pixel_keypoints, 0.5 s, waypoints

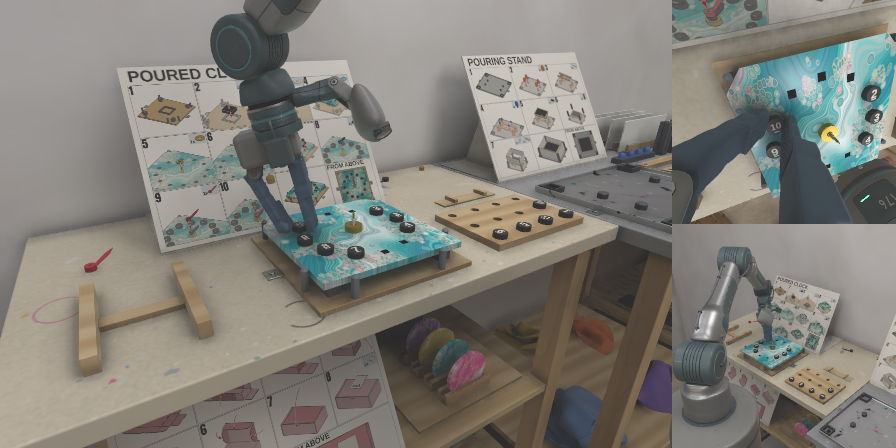R -45 -3 617, 25 89 38, 97 -23 -10, 20. Base. Camera 280, -2 -92 -39

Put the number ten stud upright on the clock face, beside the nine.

R445383502453504503485493501 B500500500
